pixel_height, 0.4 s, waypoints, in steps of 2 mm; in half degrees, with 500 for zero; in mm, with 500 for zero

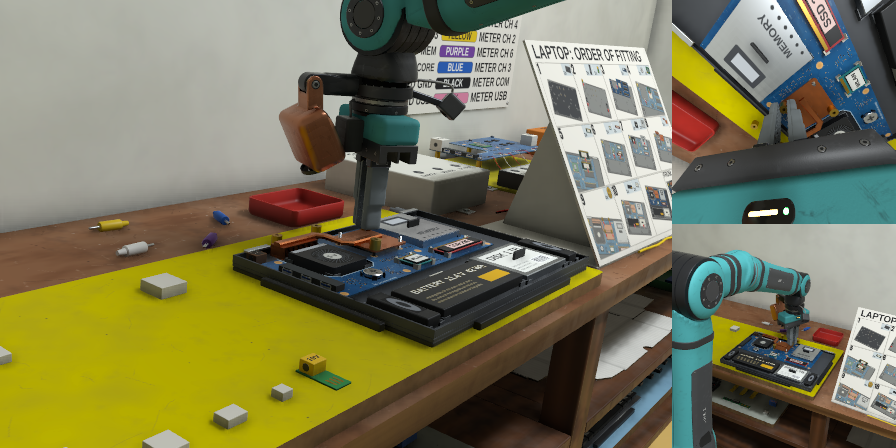R 58 230 884, 0 100 0, 42 0 -91, 11. Camera 1086, 3 27 96, 100 -10 0

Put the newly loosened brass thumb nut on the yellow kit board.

R367213429500385500490
